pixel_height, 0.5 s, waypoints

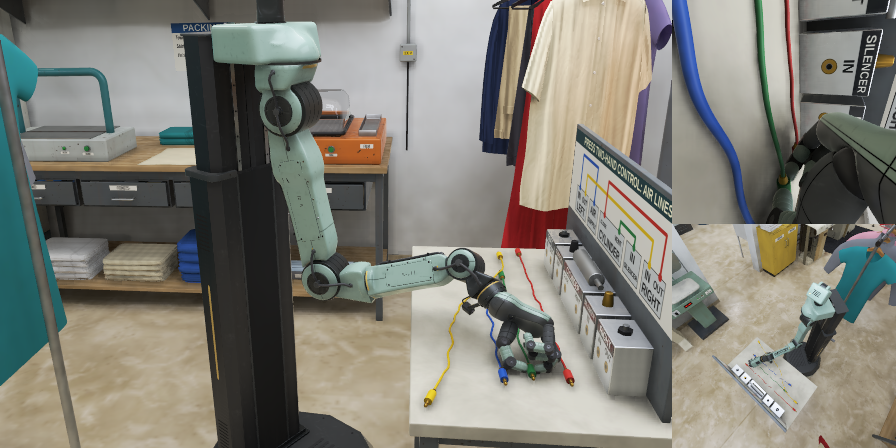R 374 701 1056, -8 62 -78, 99 0 -11, 2, tips 23 40 127, 25 70 130, 8 52 87, -13 49 77. Base. Camera 707, -1 34 94, 100 2 0

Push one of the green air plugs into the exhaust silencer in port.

R533364024500494500498t500507497i501492498m500500492r500500495 B500500500
